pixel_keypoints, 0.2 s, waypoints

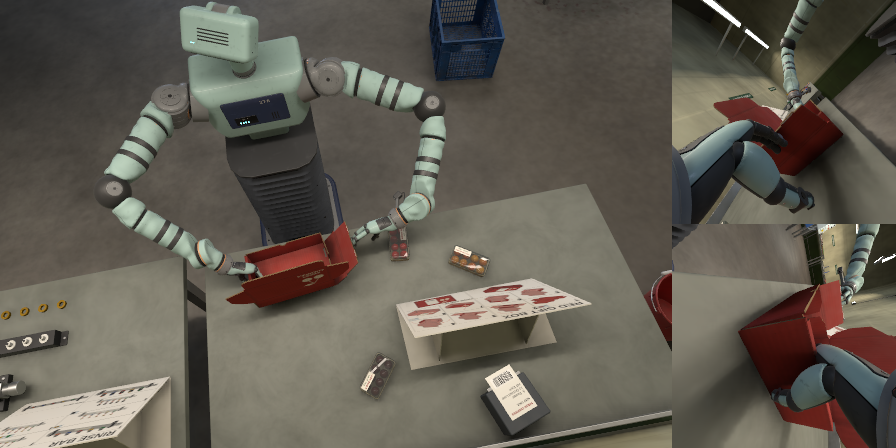R -261 194 1356, 21 79 58, 97 -25 -1, 6, tips 11 34 104, 18 52 105, 4 53 105. L 86 48 1317, -39 58 72, 83 -12 55, 64, tips 12 -1 105, 18 -77 106, 3 -77 105. Base. Camera 2096, -9 -43 -90

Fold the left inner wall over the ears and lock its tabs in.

R405548500415590500420589500t500508497i499497499m500495498 L523491477517522478498529482i500500500m500500500 B500500500
